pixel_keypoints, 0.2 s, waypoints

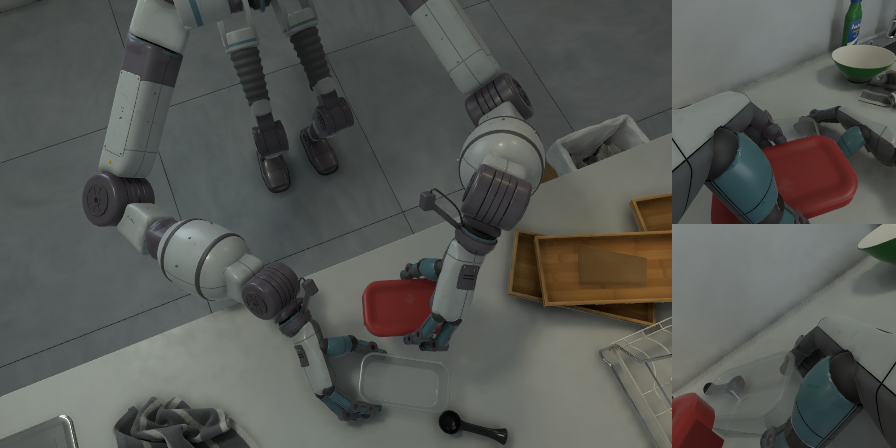R 70 287 988, 89 30 33, -16 91 -38, 72, tips 21 12 154, 30 104 155, 9 104 154. L 133 144 934, -42 35 84, -7 -93 35, 92, tips 21 -1 154, 30 -114 155, 6 -114 155. Camera 1048, 0 -36 -93

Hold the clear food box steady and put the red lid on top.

R479712509540699506534762514t500508500i500493500m496495501 L615691459574656465571743468t502482500i500511501m500507500
